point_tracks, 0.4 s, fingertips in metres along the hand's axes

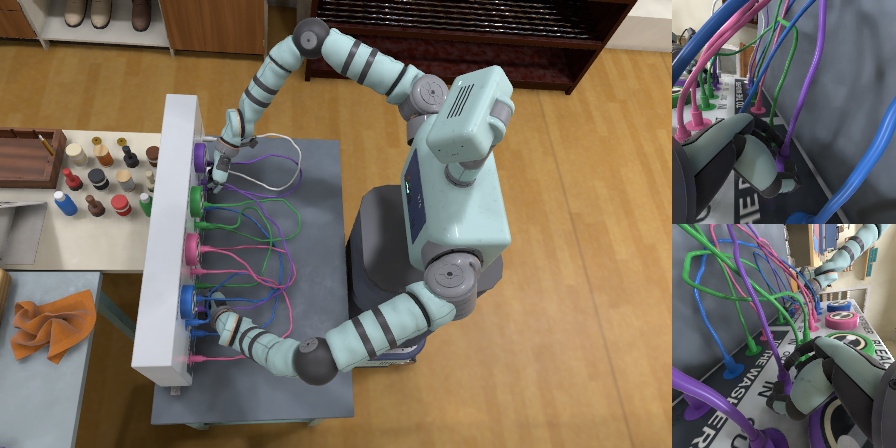R -355 -111 1363, -67 34 66, 4 91 -42, 7, tips 15 26 90, 17 52 91, 6 38 53. L -353 230 1331, -68 34 65, 5 90 -42, 9, tips 14 -24 90, 14 -55 92, 6 -35 60. Base. Camera 1382, 12 -42 -90
0: (229.7, 165.0, 1.284)
1: (206.9, 178.8, 1.369)
2: (206.3, 187.2, 1.358)
3 thumb: (0.015, 0.026, 0.090)
4 index: (0.017, 0.052, 0.091)
5 middle: (0.006, 0.038, 0.053)
10: (228.1, 297.4, 1.253)
11: (203.8, 313.6, 1.325)
12: (204.5, 303.0, 1.337)
13 thumb: (0.014, -0.024, 0.090)
14 index: (0.014, -0.055, 0.092)
15 middle: (0.006, -0.035, 0.060)
base: (0.000, 0.000, 0.000)

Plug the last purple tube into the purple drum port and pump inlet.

0: (234.9, 164.3, 1.285)
1: (212.0, 177.4, 1.370)
2: (211.2, 187.3, 1.357)
3 thumb: (0.015, 0.023, 0.090)
4 index: (0.016, 0.056, 0.091)
5 middle: (0.006, 0.037, 0.057)
10: (231.0, 297.9, 1.250)
11: (207.1, 314.6, 1.323)
12: (207.9, 302.7, 1.336)
13 thumb: (0.014, -0.021, 0.091)
14 index: (0.014, -0.057, 0.092)
15 middle: (0.005, -0.037, 0.063)
